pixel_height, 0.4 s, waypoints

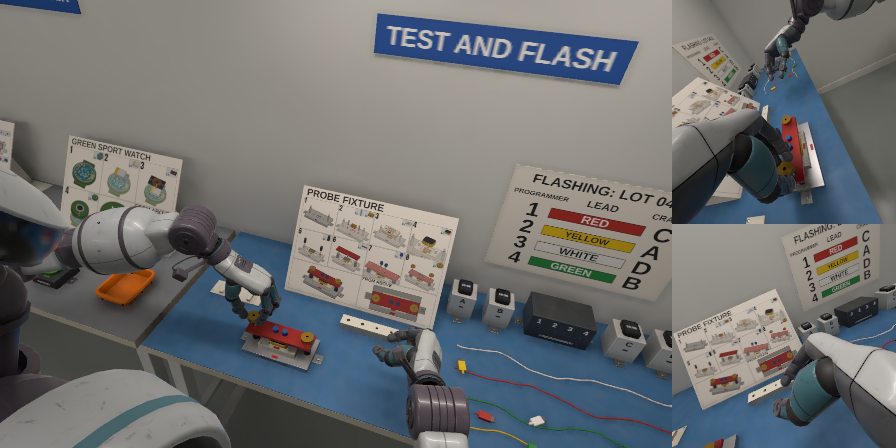R 143 729 562, -53 61 59, 74 0 67, 11, tips 21 36 153, 23 81 155, 9 54 93. L -162 759 664, 0 100 0, -100 0 6, 21, tips 21 -35 153, 34 -76 155, 9 -77 154. Camera 858, 3 59 81, 100 -4 0

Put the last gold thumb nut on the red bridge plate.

R387344129500500500499t500500500i500500500m500500500 L253314095499500499485t502491498i499506498m500504499
